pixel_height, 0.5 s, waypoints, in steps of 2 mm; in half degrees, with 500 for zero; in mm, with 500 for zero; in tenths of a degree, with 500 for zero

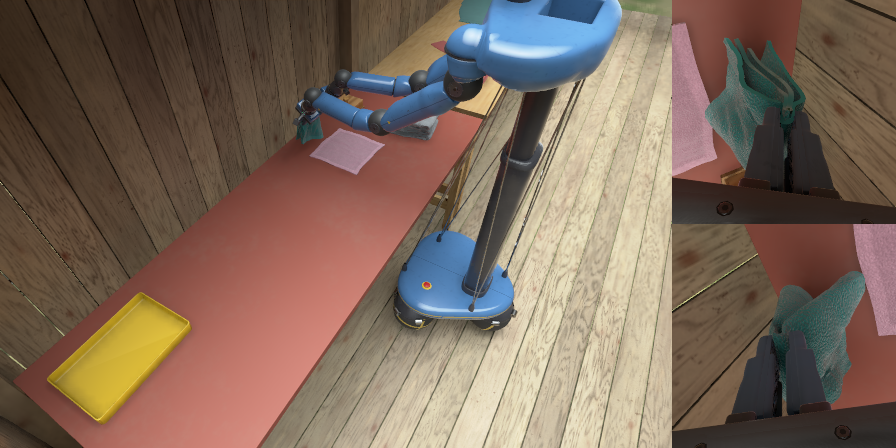R -118 1079 1725, -53 82 22, 57 54 -62, 11. L -180 1078 1653, -27 81 51, -65 -55 53, 9. Base. Camera 2055, -2 73 69, 100 3 0

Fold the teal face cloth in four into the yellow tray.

R317111488500500500496 L303120488500500500496 B500500500
